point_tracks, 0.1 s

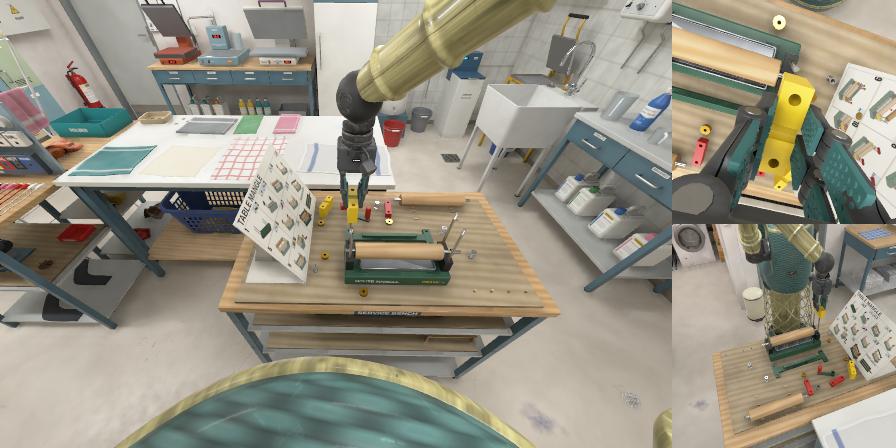R 43 -70 604, 0 70 71, -100 -1 1, 24. Base. Camera 685, 0 -70 -71
0: (355.0, 151.7, 0.519)
1: (360.7, 195.4, 0.604)
2: (343.4, 195.2, 0.605)
base: (0.000, 0.000, 0.000)

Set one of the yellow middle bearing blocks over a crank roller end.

0: (354.8, 152.9, 0.516)
1: (357.2, 196.6, 0.601)
2: (346.5, 196.5, 0.601)
